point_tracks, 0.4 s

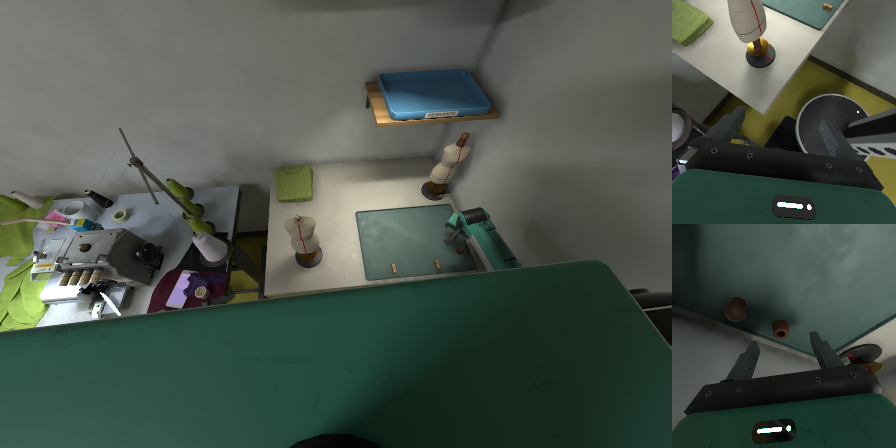R 507 29 954, 25 21 95, -76 -56 32, 75. L -286 270 666, 50 -3 87, 53 80 -28, 110. Base. Camera 915, -1 -50 -87
0: (464.1, 224.1, 0.841)
1: (466.7, 236.6, 0.939)
2: (445.4, 223.7, 0.970)
10: (194.8, 334.0, 0.562)
11: (246.5, 336.2, 0.648)
12: (228.2, 295.5, 0.684)
base: (0.000, 0.000, 0.000)

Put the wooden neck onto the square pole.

0: (463.0, 226.3, 0.858)
1: (465.7, 238.3, 0.956)
2: (444.8, 225.6, 0.987)
10: (194.7, 334.0, 0.562)
11: (246.5, 336.2, 0.648)
12: (228.2, 295.6, 0.684)
